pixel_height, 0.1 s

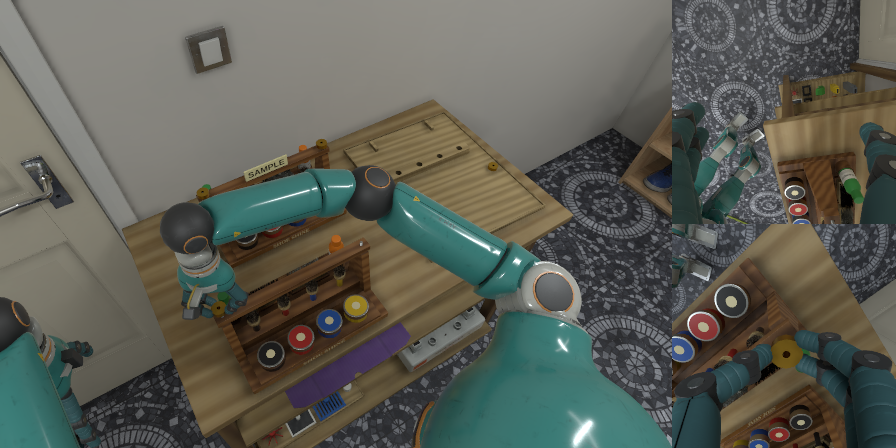R -217 727 377, -2 100 0, -100 -2 8, 17, tips 0 -17 145, 12 17 146, -12 16 146. L -392 699 215, 1 100 0, -32 0 95, 126, tips 0 75 145, 12 -74 147, -12 -74 147. Base. Camera 924, -1 79 61, 100 1 0

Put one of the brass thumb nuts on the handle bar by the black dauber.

R220308190500500500485t500515494i500488496m500488496 L084393224500500500500 B500500500
